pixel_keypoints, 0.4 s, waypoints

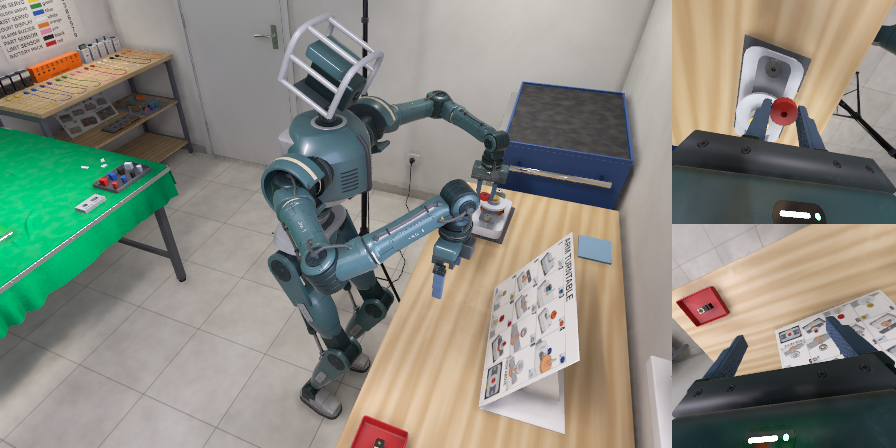R 248 115 1012, 3 79 61, 51 -54 67, 110. L 513 -97 1561, 3 78 62, -92 -23 33, 35. Base. Camera 1037, -3 -79 -61

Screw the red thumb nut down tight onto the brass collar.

R616513500 L665400508653446500664443516 B500500500
